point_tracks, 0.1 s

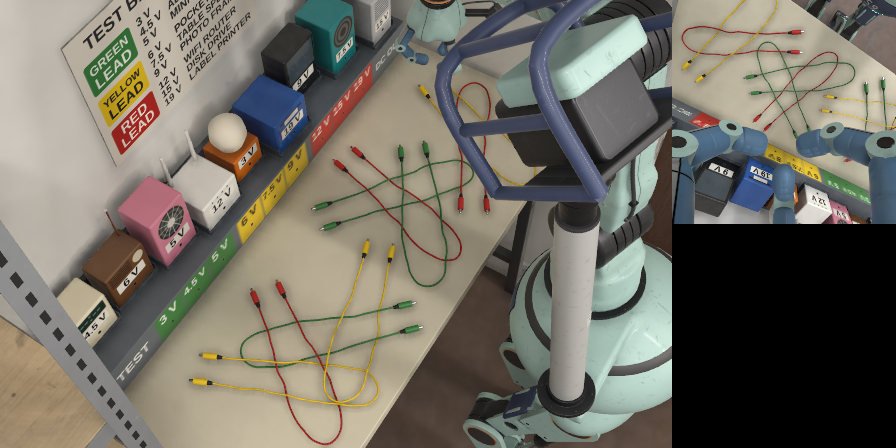R 168 -272 1523, 7 53 84, -55 73 -41, 25, tips 0 -23 133, 17 10 133, -17 10 133. Base. Camera 1541, -7 -53 -84
0: (436.3, 9.4, 1.422)
1: (441.5, 53.0, 1.533)
2: (428.0, 70.4, 1.514)
3: (0.000, -0.023, 0.133)
4: (0.017, 0.010, 0.133)
5: (-0.017, 0.010, 0.133)
base: (0.000, 0.000, 0.000)

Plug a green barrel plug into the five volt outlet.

0: (437.9, 9.6, 1.420)
1: (440.9, 55.4, 1.528)
2: (431.1, 68.1, 1.515)
3: (0.000, -0.019, 0.131)
4: (0.013, 0.007, 0.130)
5: (-0.013, 0.007, 0.130)
base: (-0.002, 0.000, 0.000)
